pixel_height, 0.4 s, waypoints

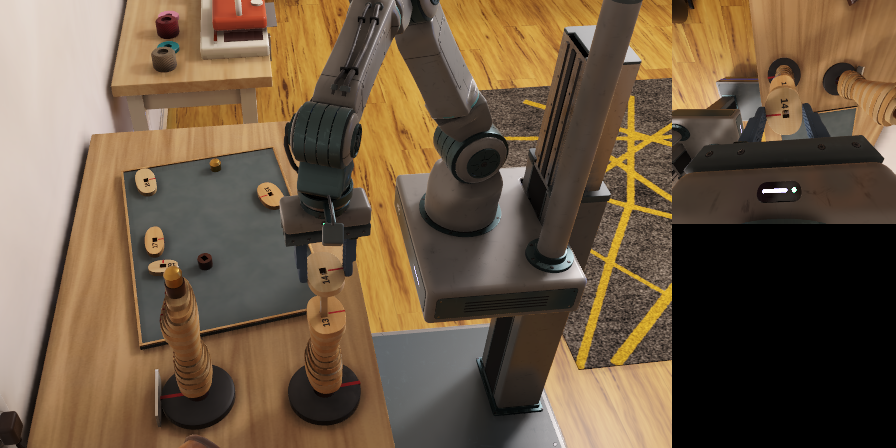R -11 715 692, -1 100 0, -98 -1 -20, 52. Base. Camera 1014, 0 67 74, 100 -1 0

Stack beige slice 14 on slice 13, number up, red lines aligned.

R324285262477499495496 B500500500
